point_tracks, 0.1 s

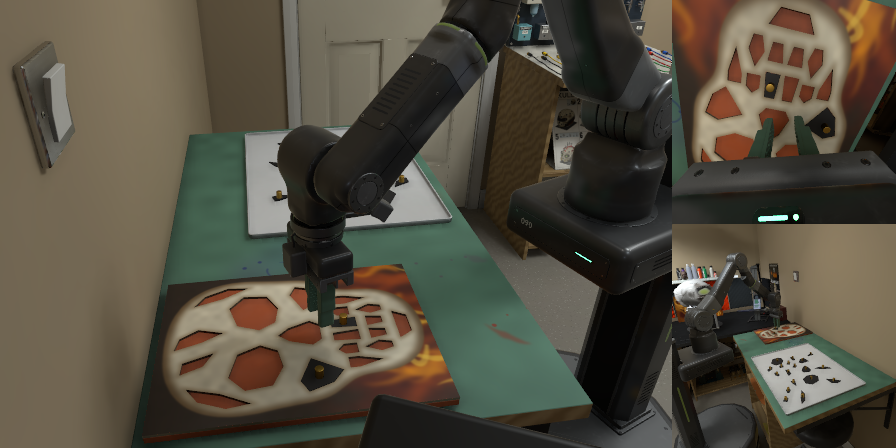R -22 119 787, 0 86 51, 43 46 -78, 27. Base. Camera 571, 0 -86 -51
0: (317.5, 235.2, 0.726)
1: (312.5, 299.4, 0.805)
2: (326.3, 318.6, 0.769)
base: (0.000, 0.000, 0.000)

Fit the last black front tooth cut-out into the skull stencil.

0: (320.5, 209.9, 0.779)
1: (317.3, 272.1, 0.859)
2: (326.9, 289.7, 0.821)
